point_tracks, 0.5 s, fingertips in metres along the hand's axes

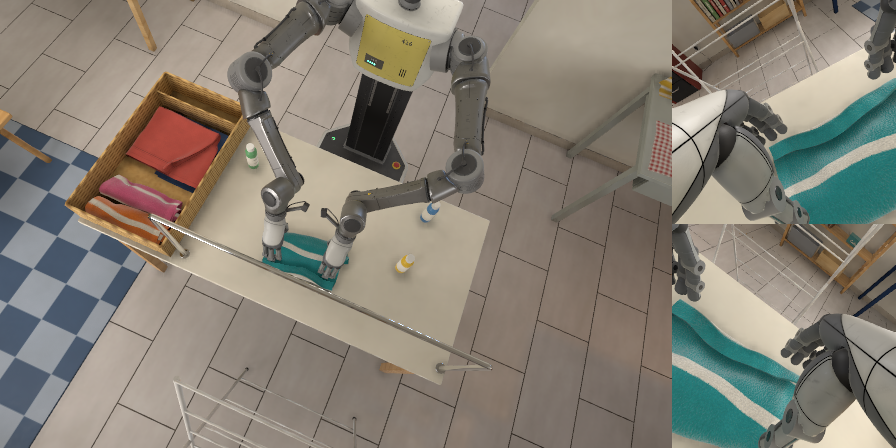R -182 61 1352, 3 22 98, -29 94 -20, 91, tips 10 -2 134, 25 105 136, 7 104 136, -12 105 132. L -28 110 1350, -15 16 98, 30 -93 20, 90, tips 10 2 134, 25 -104 135, 7 -104 135, -11 -104 131. Base. Camera 2218, 10 -34 -93
0: (274.7, 234.3, 1.234)
1: (286.3, 225.6, 1.362)
2: (275.9, 256.6, 1.341)
3 thumb: (0.010, -0.002, 0.134)
4 index: (0.025, 0.105, 0.136)
5 middle: (0.007, 0.104, 0.136)
6 ring: (-0.012, 0.105, 0.132)
10: (331.8, 252.5, 1.232)
11: (331.8, 240.4, 1.361)
12: (321.8, 271.1, 1.339)
13 thumb: (0.010, 0.002, 0.134)
14 index: (0.025, -0.104, 0.135)
15 middle: (0.007, -0.104, 0.135)
16 ring: (-0.011, -0.104, 0.131)
base: (0.000, 0.000, 0.000)

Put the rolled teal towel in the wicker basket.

0: (277.9, 229.4, 1.240)
1: (289.9, 219.8, 1.366)
2: (279.7, 250.8, 1.349)
5 middle: (0.007, 0.105, 0.136)
10: (333.6, 247.0, 1.240)
11: (333.8, 233.5, 1.366)
12: (323.7, 264.6, 1.349)
13 thumb: (0.009, 0.003, 0.134)
15 middle: (0.007, -0.105, 0.135)
16 ring: (-0.011, -0.105, 0.131)
